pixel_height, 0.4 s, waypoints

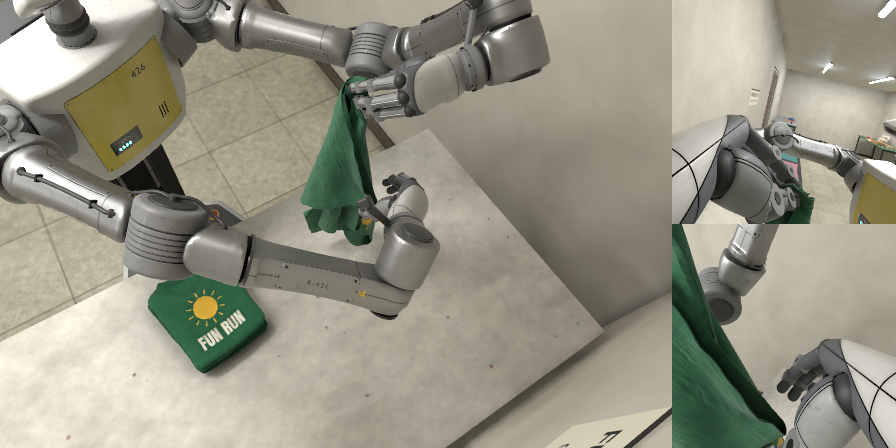R 102 775 463, -45 76 46, 72 0 70, 58, tips 13 14 134, 25 88 136, 7 88 135, -11 89 131. L 57 552 517, -80 54 25, 48 34 81, 0, tips 17 -42 135, 25 -57 136, 6 -54 136, -12 -52 132. Base. Camera 1165, 3 89 46, 100 -3 0

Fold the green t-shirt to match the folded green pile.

R371195373500500500499t500500500i500499500m500500500r500499500 L360090614500500500500t506458477i494525488m499514491r500500500 B500500500
